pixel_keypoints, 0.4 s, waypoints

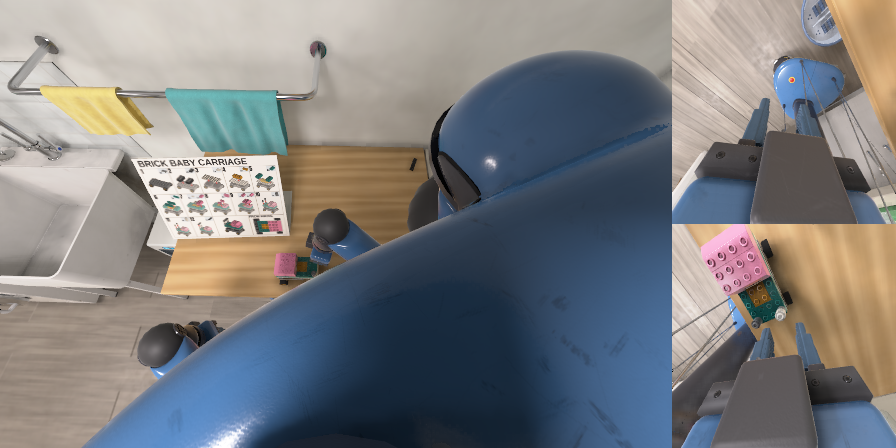R -44 89 706, -15 37 91, 27 -88 40, 33. L -329 320 662, 0 41 91, 78 -57 26, 40. Base. Head -38 66. Camera 825, 0 -41 -91

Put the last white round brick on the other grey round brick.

R508538520495557528509541517 L357674500 B500500501 E503499
